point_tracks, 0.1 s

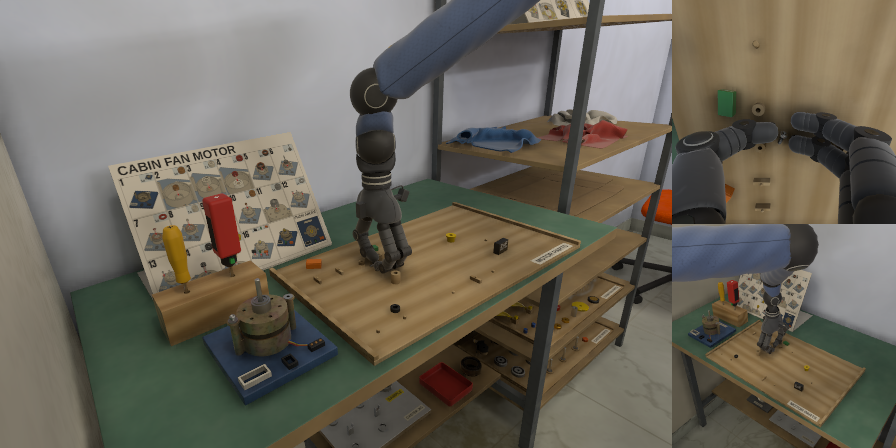R 94 88 892, 7 92 38, 54 28 -79, 13, tips 0 -19 158, 15 17 160, -15 17 160. Base. Camera 445, -7 -92 -39
0: (376.5, 211.9, 0.847)
1: (373.5, 260.5, 0.905)
2: (382.9, 266.0, 0.879)
3: (0.000, -0.019, 0.158)
4: (0.015, 0.017, 0.160)
5: (-0.015, 0.017, 0.160)
base: (0.000, 0.000, 0.000)

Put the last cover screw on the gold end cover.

0: (376.8, 212.1, 0.847)
1: (375.0, 261.4, 0.902)
2: (381.8, 265.3, 0.883)
3: (0.000, -0.014, 0.158)
4: (0.015, 0.013, 0.160)
5: (-0.015, 0.012, 0.160)
